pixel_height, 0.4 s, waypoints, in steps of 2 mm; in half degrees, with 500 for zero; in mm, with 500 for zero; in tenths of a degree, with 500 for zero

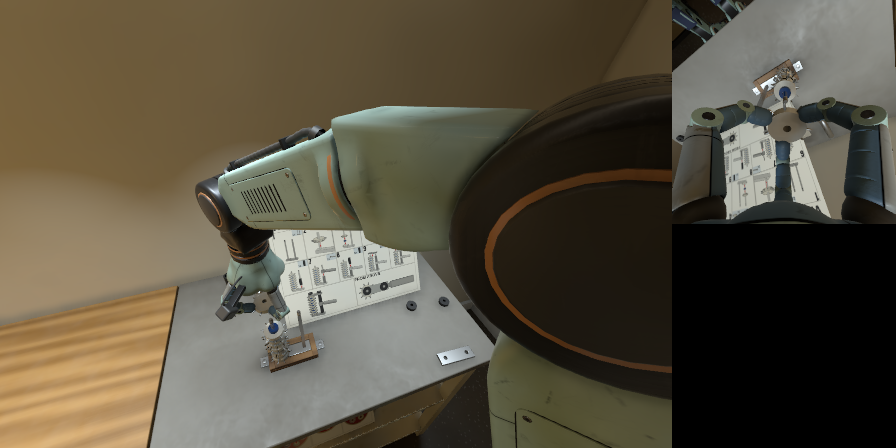R -136 442 290, 0 100 0, -74 0 67, 35, tips 0 -22 132, 24 12 132, -24 12 131. Base. Camera 1534, 0 63 78, 100 0 0

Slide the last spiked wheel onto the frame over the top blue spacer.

R269314529500500500485t500504498i489496495m511495495 B500500500
